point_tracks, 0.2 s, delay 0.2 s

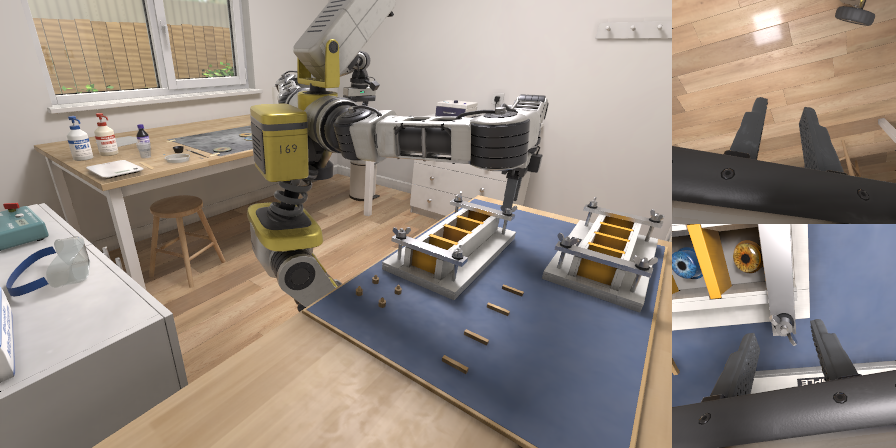R 421 -60 909, 0 91 42, 55 -35 76, 50. L 85 -386 1419, -1 90 43, -93 15 -34, 32. Base. Camera 452, 1 -91 -42
0: (520.2, 148.9, 0.858)
1: (506.6, 202.8, 0.883)
2: (512.5, 194.0, 0.936)
10: (358.6, 86.4, 1.368)
11: (351.1, 120.6, 1.410)
12: (363.8, 119.8, 1.428)
base: (0.000, 0.000, 0.000)

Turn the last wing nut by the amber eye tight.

0: (519.7, 151.5, 0.861)
1: (505.5, 205.0, 0.886)
2: (512.6, 196.4, 0.938)
10: (358.6, 86.4, 1.368)
11: (351.2, 120.6, 1.410)
12: (363.8, 119.8, 1.428)
